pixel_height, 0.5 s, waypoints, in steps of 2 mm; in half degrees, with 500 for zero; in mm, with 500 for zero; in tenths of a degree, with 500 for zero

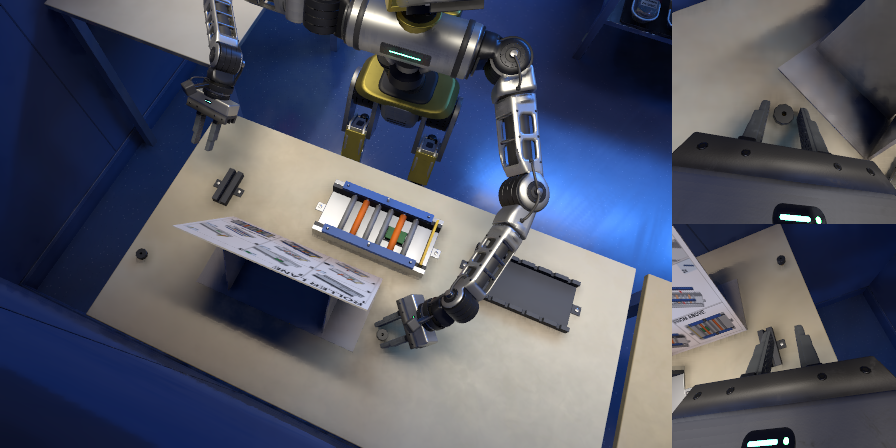R -317 978 637, -36 70 -61, -86 0 51, 30. L 121 1109 198, -70 69 -17, -24 0 97, 39. Base. Camera 1979, 1 92 40, 100 -1 0

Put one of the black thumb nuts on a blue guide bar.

L383332443500500500461 B500500500
